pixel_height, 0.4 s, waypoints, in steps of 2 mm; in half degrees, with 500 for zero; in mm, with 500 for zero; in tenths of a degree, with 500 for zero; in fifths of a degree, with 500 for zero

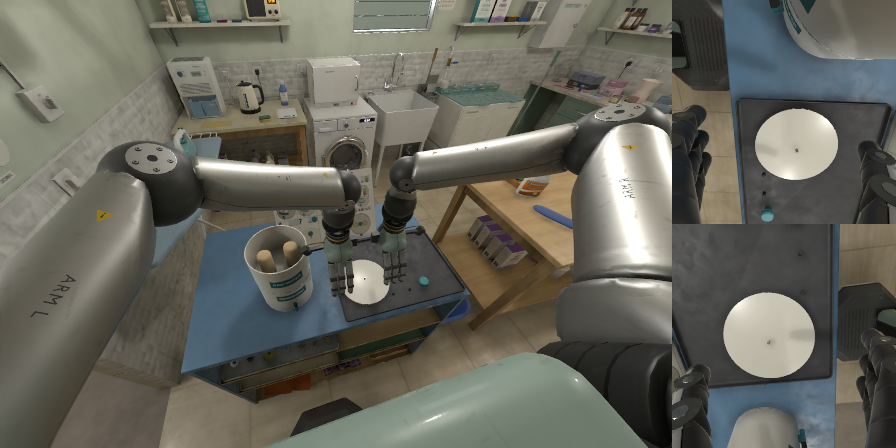R 155 579 408, 1 100 0, 23 0 -97, 126, tips 0 -76 145, 23 74 147, 0 74 147, -23 74 147. L 5 576 371, -1 100 0, -21 0 98, 126, tips 0 76 145, 23 -74 147, 0 -74 147, -23 -74 147. Base. Head -16 46. Camera 1620, 0 72 69, 100 -1 0

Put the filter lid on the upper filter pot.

R386257519500500501500t500500500i500500500m500499500r500500500 L338266521500500501500 B506425552
